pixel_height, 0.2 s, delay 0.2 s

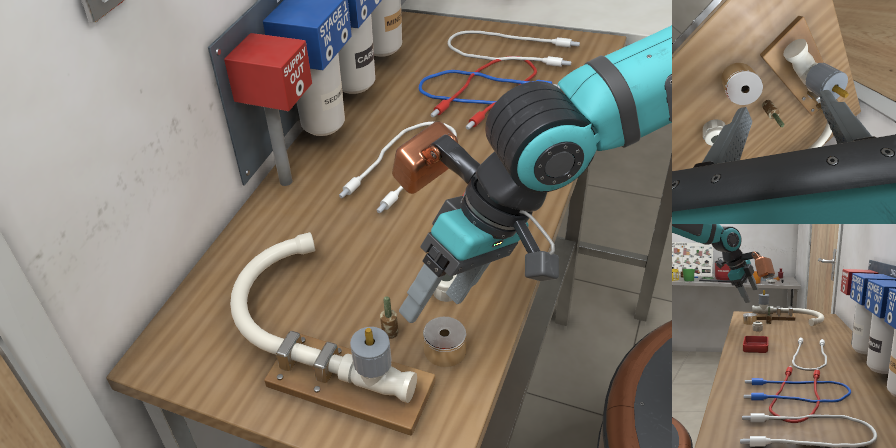R 39 641 571, -47 87 -10, -65 -42 -63, 76. Camera 755, -8 67 74, 99 11 0

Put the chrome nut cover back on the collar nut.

R467301083554419538500
